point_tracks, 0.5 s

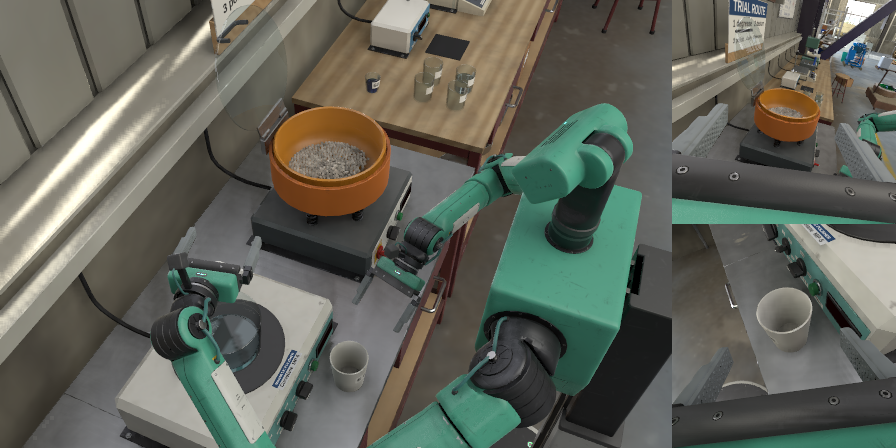R 96 207 1521, -51 86 4, -77 -48 43, 110. L -198 28 1158, 19 -67 72, 98 13 -14, 110. Camera 1438, -1 -67 -74
0: (403.0, 267.9, 1.517)
1: (399.0, 327.4, 1.493)
2: (354.5, 297.5, 1.549)
10: (199.7, 289.4, 1.072)
11: (258.3, 244.1, 1.150)
12: (187.8, 234.0, 1.167)

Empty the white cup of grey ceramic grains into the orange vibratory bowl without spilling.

0: (404.3, 264.7, 1.515)
1: (400.4, 324.2, 1.491)
2: (355.8, 294.5, 1.547)
10: (199.4, 289.5, 1.072)
11: (258.0, 244.2, 1.150)
12: (187.5, 234.1, 1.167)
